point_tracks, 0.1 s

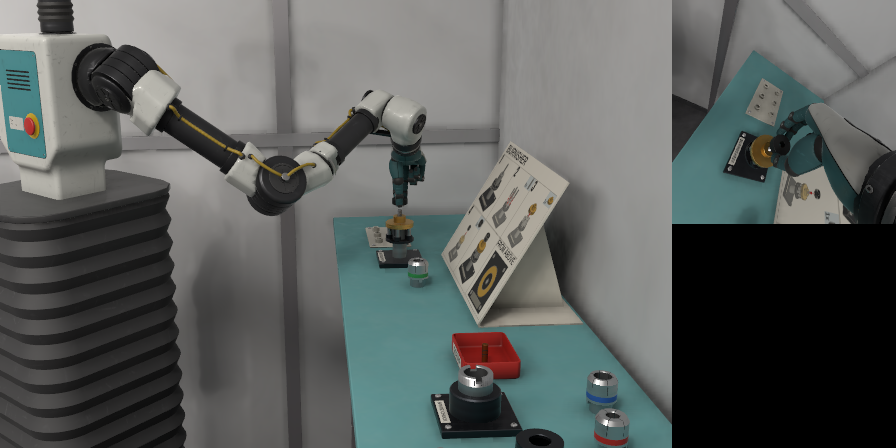R 142 -57 1811, 2 96 27, 12 -27 96, 28, tips 16 26 125, 24 68 126, 7 68 125, -10 43 57, -22 41 52. Base. Camera 578, -2 -96 -27
0: (399.3, 143.9, 1.778)
1: (398.6, 199.9, 1.788)
2: (399.5, 194.8, 1.834)
3: (0.016, 0.026, 0.125)
4: (0.024, 0.068, 0.126)
5: (0.007, 0.068, 0.125)
6: (-0.010, 0.043, 0.057)
7: (-0.022, 0.041, 0.052)
base: (0.000, 0.000, 0.000)

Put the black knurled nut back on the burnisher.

0: (399.4, 145.2, 1.779)
1: (398.9, 200.4, 1.796)
2: (399.4, 196.8, 1.827)
3: (0.016, 0.031, 0.123)
4: (0.023, 0.064, 0.125)
5: (0.007, 0.066, 0.124)
7: (-0.021, 0.041, 0.052)
